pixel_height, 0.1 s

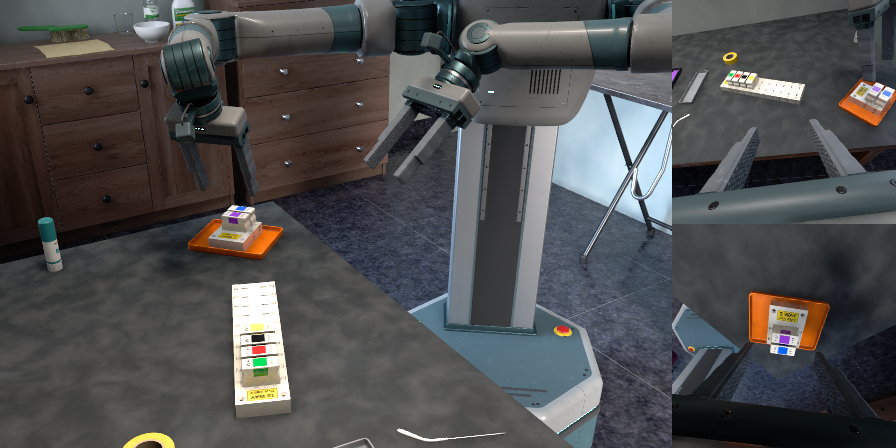R -202 488 1179, 11 92 36, -96 0 29, 86. L 79 417 1074, -63 66 -41, -54 1 84, 72. Camera 614, -1 44 90, 100 1 0

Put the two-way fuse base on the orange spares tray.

done
